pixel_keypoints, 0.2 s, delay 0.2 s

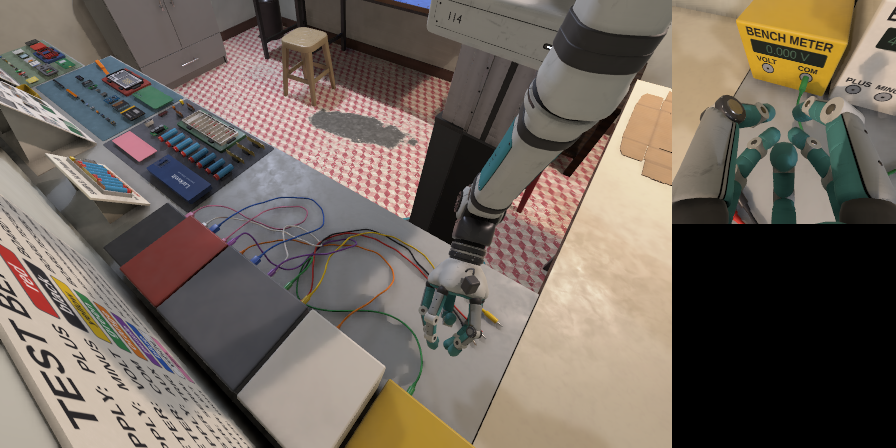R 193 211 569, -27 96 0, -37 -11 92, 26, tips 0 -29 147, 27 -9 146, 7 10 147, 12 -17 93, -11 -4 146. Base. Camera 669, -3 -60 -80

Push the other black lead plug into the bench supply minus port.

R615553533624654535604643527t500500500i500500500m500500500r500500500l500500500 B500500500
